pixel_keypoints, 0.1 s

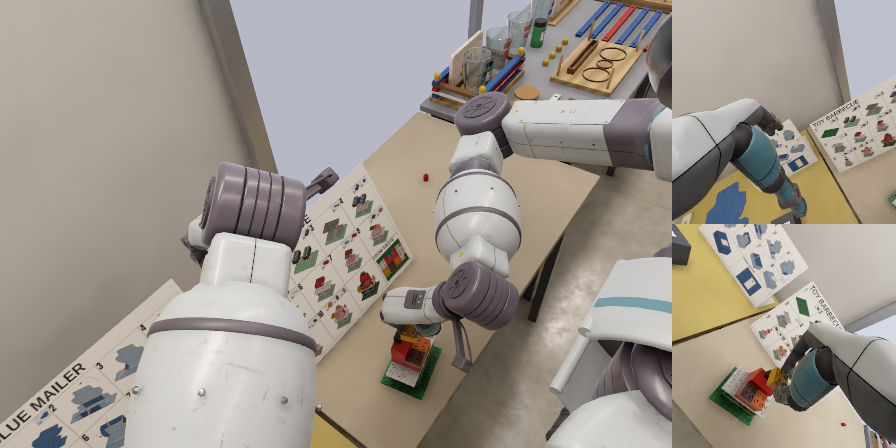R 146 199 962, 20 45 87, -91 -23 33, 12, tips 21 36 153, 23 82 155, 9 56 78. L -125 75 695, 12 67 74, 76 41 -50, 119, tips 22 14 152, 30 -130 154, 6 -130 154. Base. Camera 1052, -12 -66 -74

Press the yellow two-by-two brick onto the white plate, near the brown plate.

R564643483577673486567668483t502518495i503482495m500500500 L385494499445616499378547499 B500500500
